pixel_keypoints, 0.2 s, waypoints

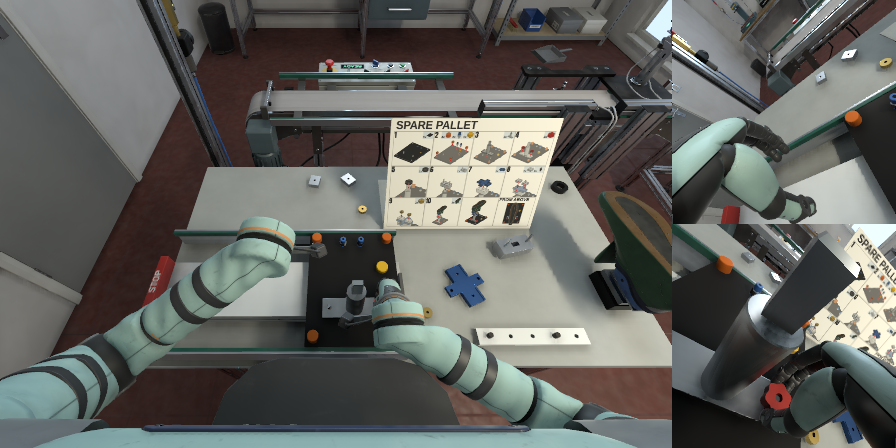R 94 174 644, -8 57 82, 28 -77 57, 24, tips 12 19 104, 21 55 105, 5 57 105. L -120 55 604, 0 57 82, 34 77 -53, 52, tips 12 -7 104, 17 -72 105, 3 -72 105. Base. Head 0 54. Camera 718, 0 -57 -82

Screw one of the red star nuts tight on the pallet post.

R555585498539627507546611490t502508499i499496499m500496499 L429487500444559503436520497t500500500i500500500m500499500 B500500500
